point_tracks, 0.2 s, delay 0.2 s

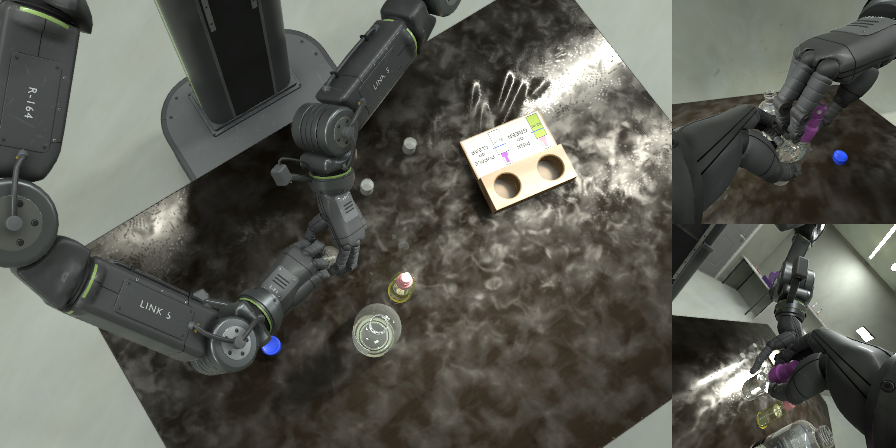R -41 56 1130, 34 -4 94, 52 -82 -22, 20, tips 12 21 104, 20 54 106, 5 54 105, -8 34 56, -18 33 50. L -23 51 1167, -39 62 68, -71 -67 21, 32, tips 11 -16 105, 20 -60 106, 5 -60 105, -9 -36 47, -18 -35 43. Base. Camera 1287, 0 -24 -97
0: (271.5, 271.1, 1.017)
1: (299.0, 274.1, 1.134)
2: (313.5, 251.1, 1.125)
3: (0.012, 0.021, 0.104)
4: (0.020, 0.054, 0.106)
5: (0.005, 0.054, 0.105)
6: (-0.008, 0.034, 0.056)
7: (-0.018, 0.033, 0.050)
10: (352.9, 205.8, 1.086)
11: (307.2, 245.9, 1.173)
12: (332.0, 270.1, 1.162)
13: (0.011, -0.016, 0.105)
14: (0.020, -0.060, 0.106)
15: (0.005, -0.060, 0.105)
16: (-0.009, -0.036, 0.047)
17: (-0.018, -0.035, 0.043)
base: (0.000, 0.000, 0.000)

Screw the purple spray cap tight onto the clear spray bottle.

0: (269.9, 271.4, 1.017)
1: (298.1, 262.6, 1.133)
2: (312.9, 262.5, 1.126)
3: (0.015, 0.038, 0.100)
4: (0.019, 0.045, 0.103)
5: (0.005, 0.046, 0.102)
6: (-0.008, 0.034, 0.053)
7: (-0.018, 0.033, 0.048)
10: (344.7, 198.9, 1.088)
11: (309.2, 249.7, 1.171)
12: (328.7, 264.4, 1.163)
13: (0.014, -0.041, 0.098)
14: (0.019, -0.047, 0.103)
15: (0.004, -0.048, 0.101)
